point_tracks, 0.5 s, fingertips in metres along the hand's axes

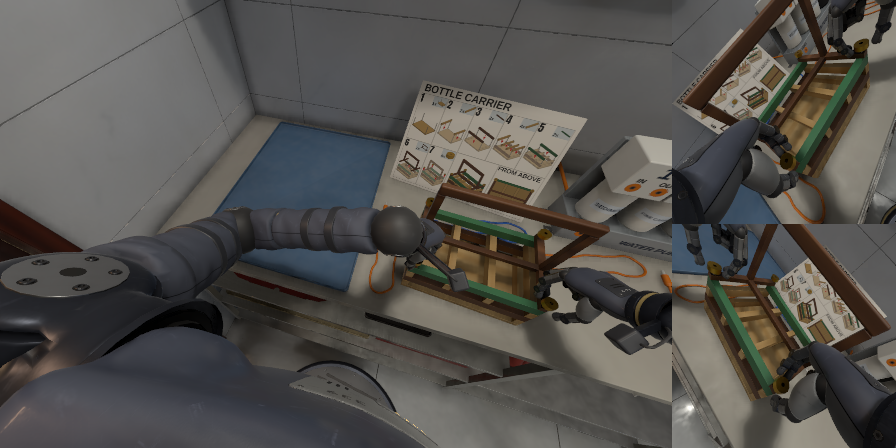R 422 157 507, 0 58 82, -15 -81 57, 30, tips 15 24 124, 24 69 125, 7 70 125, -10 40 65, -21 39 59. L 178 75 561, 2 57 82, -75 54 -37, 31, tips 15 -24 125, 24 -70 126, 6 -70 125, -10 -40 66, -22 -39 59. Base. Head 25 55. Camera 643, 0 -57 -82
0: (602.2, 278.4, 0.408)
1: (558.5, 315.9, 0.492)
2: (542.6, 290.6, 0.521)
3 thumb: (0.015, 0.024, 0.124)
4 index: (0.024, 0.069, 0.125)
5 middle: (0.007, 0.070, 0.125)
6 ring: (-0.010, 0.040, 0.065)
7 little: (-0.021, 0.039, 0.059)
10: (433.2, 226.4, 0.462)
11: (409.3, 264.6, 0.551)
12: (424.2, 250.8, 0.570)
13 thumb: (0.015, -0.024, 0.125)
14 index: (0.024, -0.070, 0.126)
15 middle: (0.006, -0.070, 0.125)
16 ring: (-0.010, -0.040, 0.066)
17 little: (-0.022, -0.039, 0.059)
base: (0.000, 0.000, 0.000)
head: (0.429, 0.961)

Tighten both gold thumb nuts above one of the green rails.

0: (602.9, 278.6, 0.408)
1: (563.8, 313.0, 0.495)
2: (538.6, 292.6, 0.518)
6 ring: (-0.010, 0.040, 0.066)
10: (434.0, 226.9, 0.462)
11: (414.9, 268.0, 0.547)
12: (418.7, 248.3, 0.574)
17 little: (-0.021, -0.039, 0.059)
head: (0.431, 0.959)
